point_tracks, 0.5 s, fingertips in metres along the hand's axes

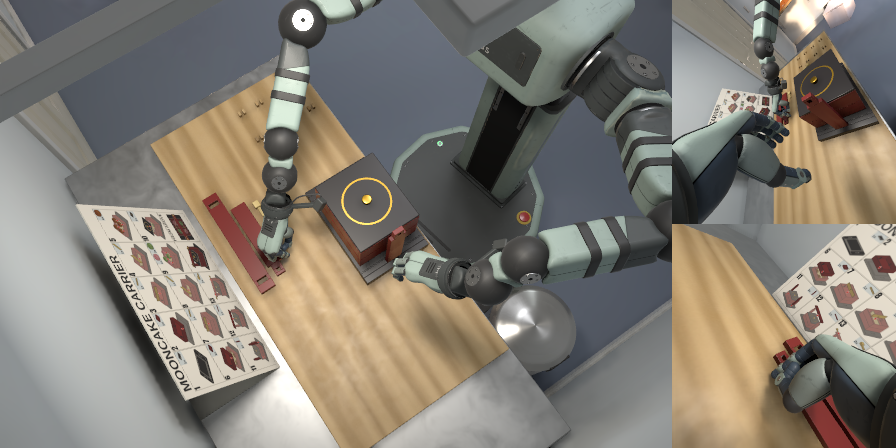R -108 65 1381, 25 44 86, -52 81 -27, 0, tips 18 37 68, 15 40 104, 5 36 63, -8 33 56. L 155 92 1140, 3 34 94, 87 45 -19, 52, tips 12 -7 105, 18 -71 106, 3 -72 105, -11 -72 102. Base. Camera 1351, -3 -33 -94
0: (266.3, 228.8, 1.277)
1: (287.7, 249.0, 1.383)
2: (282.7, 256.6, 1.378)
3 thumb: (0.018, 0.037, 0.068)
4 index: (0.015, 0.040, 0.104)
5 middle: (0.005, 0.036, 0.063)
6 ring: (-0.008, 0.033, 0.056)
10: (429.0, 255.2, 1.027)
11: (439.9, 284.0, 1.133)
12: (403.7, 265.3, 1.146)
13 thumb: (0.012, -0.007, 0.105)
14 index: (0.018, -0.071, 0.106)
15 middle: (0.003, -0.072, 0.105)
16 ring: (-0.011, -0.072, 0.102)
base: (0.000, 0.000, 0.000)

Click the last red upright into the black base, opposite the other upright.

0: (264.5, 224.9, 1.255)
1: (286.4, 245.8, 1.362)
2: (281.3, 253.5, 1.356)
3 thumb: (0.018, 0.038, 0.068)
4 index: (0.014, 0.041, 0.105)
6 ring: (-0.009, 0.033, 0.057)
10: (429.0, 254.9, 1.027)
11: (439.9, 283.8, 1.133)
12: (403.7, 265.1, 1.146)
13 thumb: (0.012, -0.006, 0.105)
14 index: (0.018, -0.072, 0.106)
15 middle: (0.003, -0.071, 0.105)
16 ring: (-0.010, -0.072, 0.102)
